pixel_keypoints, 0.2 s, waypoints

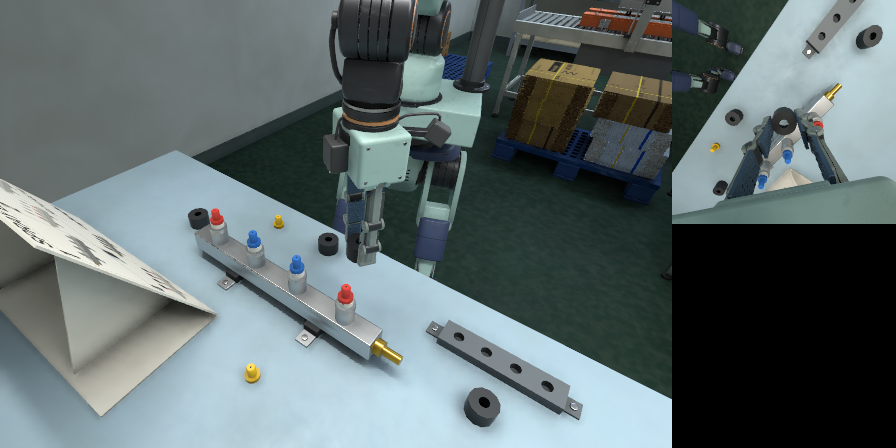R 35 24 533, -2 77 63, 32 61 -73, 39. Base. Camera 496, 3 -77 -63

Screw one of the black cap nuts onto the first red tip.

R530406408518519394529530449 B500500500
